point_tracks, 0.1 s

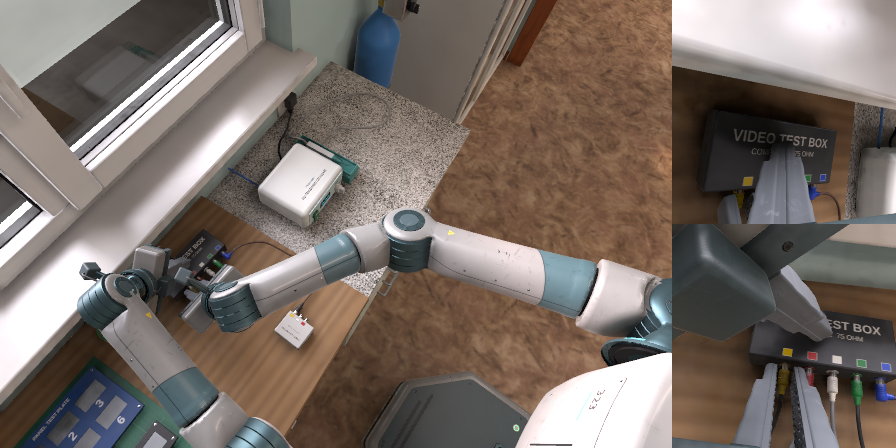R -307 144 930, -54 3 84, 58 -71 40, 16. L -337 87 938, 10 -14 99, 23 -96 -16, 0. Base. Camera 936, 5 -46 -89
0: (210.0, 295.7, 0.829)
1: (188.0, 295.6, 0.923)
2: (199.6, 283.0, 0.937)
10: (153.2, 277.2, 0.820)
11: (182.2, 258.4, 0.937)
12: (180.7, 267.0, 0.940)
base: (0.000, 0.000, 0.000)

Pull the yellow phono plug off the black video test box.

0: (209.6, 295.5, 0.831)
1: (190.4, 292.7, 0.928)
2: (196.9, 285.7, 0.936)
10: (156.7, 279.2, 0.837)
11: (184.9, 261.7, 0.954)
12: (183.3, 270.2, 0.957)
